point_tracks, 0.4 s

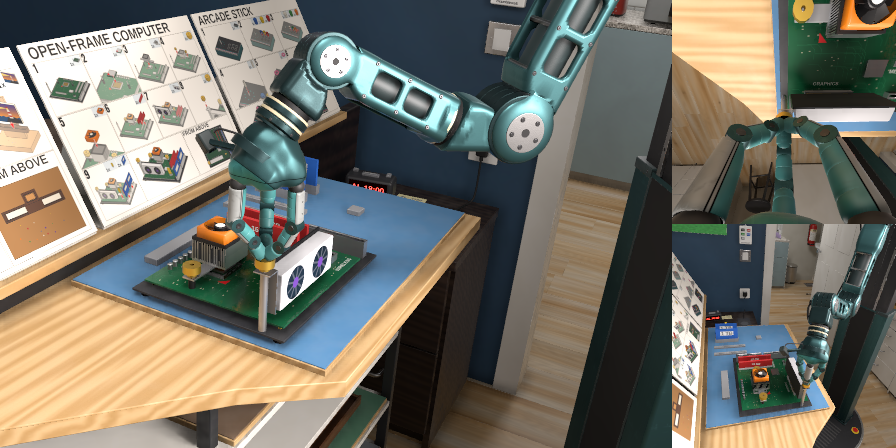R -89 29 932, -8 91 41, 84 -17 52, 0, tips 0 -7 152, 6 3 152, -6 3 152. Base. Camera 563, 7 -91 -41
0: (267.8, 155.8, 0.883)
1: (256.9, 247.6, 0.927)
2: (271.0, 244.7, 0.937)
3: (0.000, -0.007, 0.152)
4: (0.006, 0.003, 0.152)
5: (-0.006, 0.003, 0.152)
base: (0.000, 0.000, 0.000)

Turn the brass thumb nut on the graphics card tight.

0: (268.1, 151.9, 0.881)
1: (252.4, 245.3, 0.921)
2: (277.2, 240.5, 0.939)
3: (0.000, 0.010, 0.142)
4: (-0.016, -0.009, 0.137)
5: (0.015, -0.008, 0.137)
